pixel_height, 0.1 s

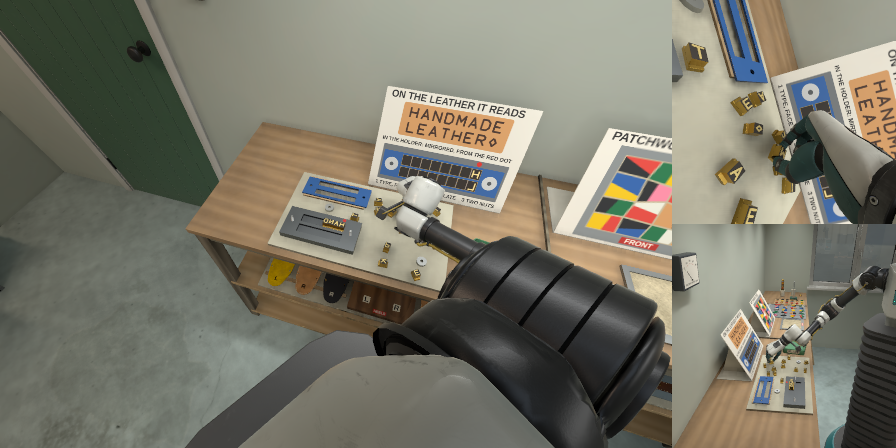R 223 691 550, 36 93 11, -28 0 96, 4, tips 15 34 124, 15 61 125, 6 44 68, -10 40 61, -21 40 55. Base. Head -38 55. Camera 739, 0 82 57, 100 0 0

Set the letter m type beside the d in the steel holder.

R411200070499496500496t502517494i503483494m500500497r500500498l500500498 B500500500
